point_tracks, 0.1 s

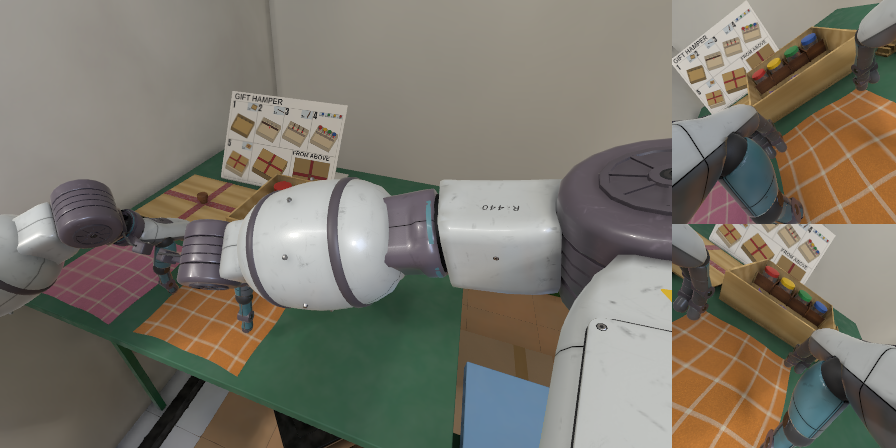R -143 151 663, -1 80 60, 38 -55 74, 115, tips 21 -9 153, 30 126 155, 6 127 154. L -327 104 718, -1 80 60, -38 55 -74, 75, tips 21 -10 153, 30 -105 154, 6 -106 154. Base. Camera 1376, 1 -80 -60
0: (257.5, 253.2, 0.591)
1: (245.9, 322.5, 0.613)
2: (281.9, 274.8, 0.713)
3: (0.021, -0.009, 0.153)
4: (0.030, 0.126, 0.155)
5: (0.006, 0.127, 0.154)
10: (171.9, 226.8, 0.646)
11: (171.2, 284.7, 0.683)
12: (202.2, 256.6, 0.753)
13: (0.021, -0.010, 0.153)
14: (0.030, -0.105, 0.154)
15: (0.006, -0.106, 0.154)
base: (0.000, 0.000, 0.000)

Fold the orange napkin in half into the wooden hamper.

0: (255.5, 255.3, 0.591)
1: (248.1, 320.0, 0.623)
2: (278.9, 278.0, 0.707)
3: (0.021, 0.002, 0.153)
4: (0.030, 0.116, 0.155)
5: (0.006, 0.117, 0.154)
10: (170.9, 229.1, 0.649)
11: (170.9, 286.4, 0.686)
12: (201.9, 257.8, 0.756)
14: (0.030, -0.106, 0.154)
